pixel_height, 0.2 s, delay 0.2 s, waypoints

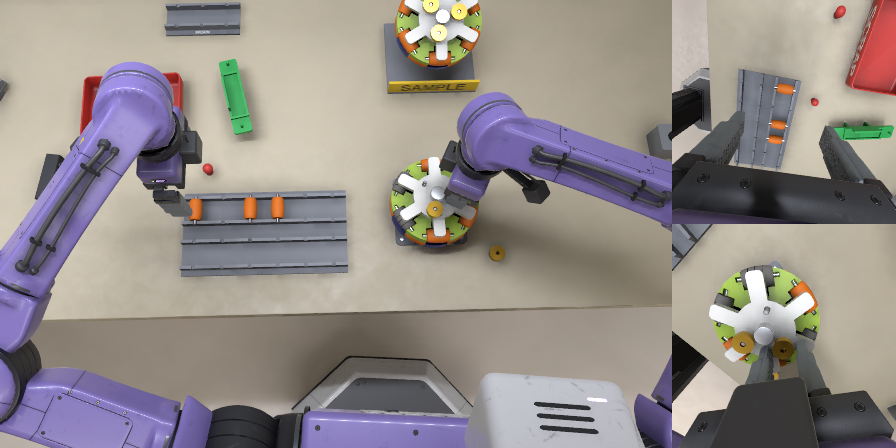R 195 865 313, 0 100 0, 42 0 91, 32. L -219 788 306, 0 100 0, -3 0 100, 94. Base. Camera 963, 0 96 29, 100 0 0

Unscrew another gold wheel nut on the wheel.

R460189098500513501500 L182175175 B500500500
